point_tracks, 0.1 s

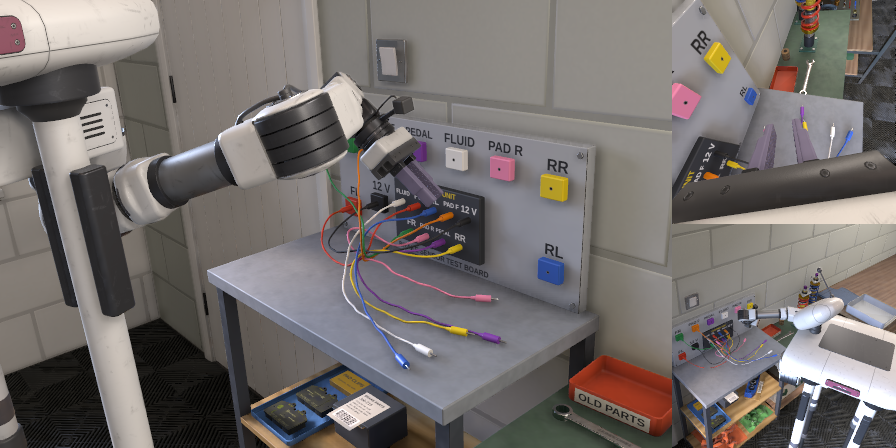R 156 -48 1112, 67 74 -8, -46 34 -82, 24. Camera 572, -7 -94 -34
0: (380.5, 141.0, 1.121)
1: (434.6, 190.1, 1.130)
2: (425.4, 198.1, 1.094)

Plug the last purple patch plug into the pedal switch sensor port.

0: (394.2, 166.0, 1.122)
1: (447.2, 217.0, 1.123)
2: (435.9, 225.4, 1.089)
